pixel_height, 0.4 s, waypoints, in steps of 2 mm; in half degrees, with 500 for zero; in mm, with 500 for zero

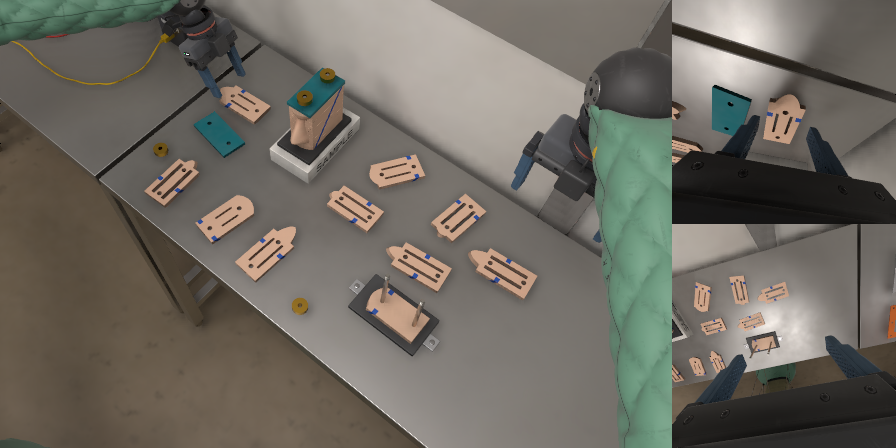R 298 647 394, 0 100 0, 77 0 -64, 110. L -217 966 894, 30 93 -22, 59 0 81, 66. Camera 1879, 1 87 49, 100 -2 0

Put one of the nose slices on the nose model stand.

R559204615 L229092438501500499500
